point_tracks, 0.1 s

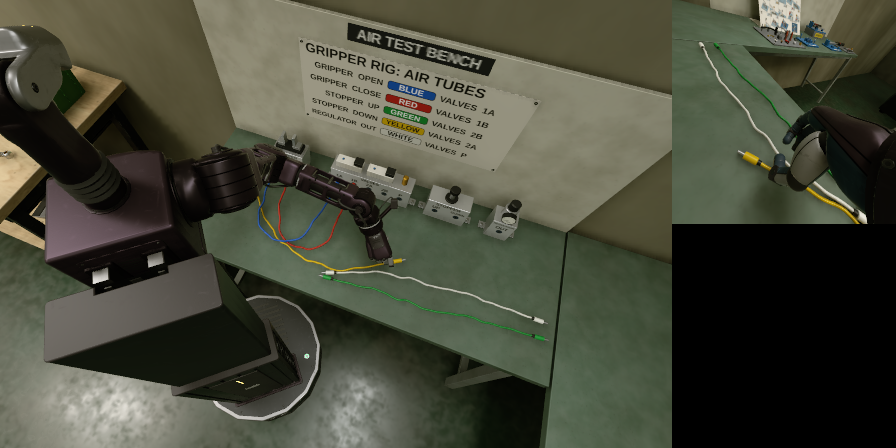R 154 89 1054, 32 35 88, 18 89 -42, 8, tips 15 25 91, 15 54 92, 6 37 62, -8 34 56, -18 33 50. Base. Camera 1046, 1 -46 -89
0: (379.1, 241.3, 0.948)
1: (386.9, 249.4, 1.060)
2: (389.3, 258.3, 1.048)
3: (0.015, 0.025, 0.091)
4: (0.015, 0.054, 0.092)
5: (0.006, 0.037, 0.062)
6: (-0.008, 0.034, 0.056)
7: (-0.018, 0.033, 0.050)
base: (0.000, 0.000, 0.000)

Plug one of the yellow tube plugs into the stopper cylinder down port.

0: (378.7, 242.9, 0.954)
1: (386.6, 250.6, 1.066)
2: (389.0, 259.6, 1.054)
6: (-0.009, 0.033, 0.056)
7: (-0.018, 0.033, 0.049)
